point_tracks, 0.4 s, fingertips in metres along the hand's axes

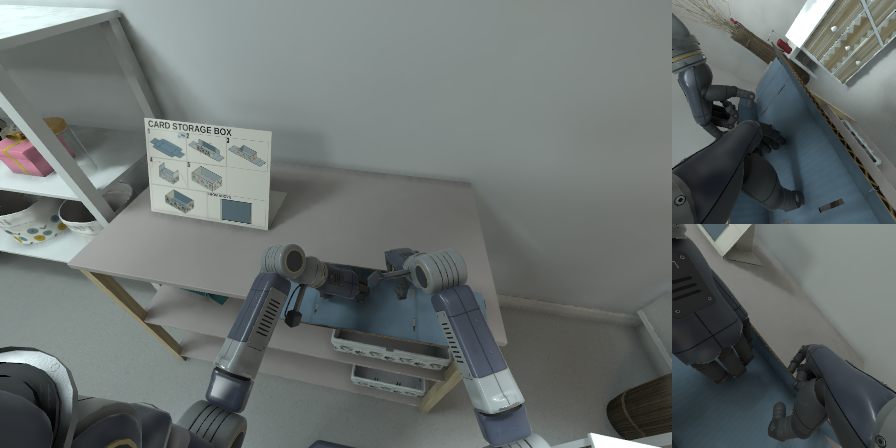R 143 144 706, 0 69 72, -17 -71 68, 28, tips 16 17 106, 16 77 107, 7 43 74, -10 40 66, -22 39 59. L 17 185 721, 4 45 89, -100 -5 7, 73, tips 15 -4 125, 20 -91 125, 4 -91 126, -13 -92 121, -28 -94 107. Base. Camera 1464, 0 -70 -72
0: (400.3, 250.9, 0.619)
1: (395.2, 289.0, 0.690)
2: (389.4, 272.7, 0.722)
3 thumb: (0.016, 0.017, 0.106)
4 index: (0.016, 0.077, 0.107)
5 middle: (0.007, 0.043, 0.074)
6 ring: (-0.010, 0.040, 0.066)
7 little: (-0.022, 0.039, 0.059)
10: (340.7, 283.2, 0.615)
11: (323.5, 294.3, 0.725)
12: (359.8, 296.9, 0.718)
13 thumb: (0.015, -0.004, 0.125)
14 index: (0.020, -0.091, 0.125)
15 middle: (0.004, -0.091, 0.126)
16 ring: (-0.013, -0.092, 0.121)
17 little: (-0.028, -0.094, 0.107)
base: (0.000, 0.000, 0.000)

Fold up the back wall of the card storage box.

0: (408.1, 262.4, 0.610)
1: (397.6, 296.5, 0.694)
2: (390.2, 265.6, 0.734)
3 thumb: (0.015, -0.010, 0.124)
4 index: (0.017, 0.093, 0.127)
5 middle: (0.006, 0.044, 0.075)
7 little: (-0.021, 0.039, 0.059)
10: (341.6, 285.7, 0.624)
11: (322.8, 296.2, 0.733)
12: (359.1, 299.2, 0.729)
13 thumb: (0.015, -0.002, 0.125)
14 index: (0.021, -0.091, 0.126)
15 middle: (0.004, -0.092, 0.126)
17 little: (-0.028, -0.094, 0.108)
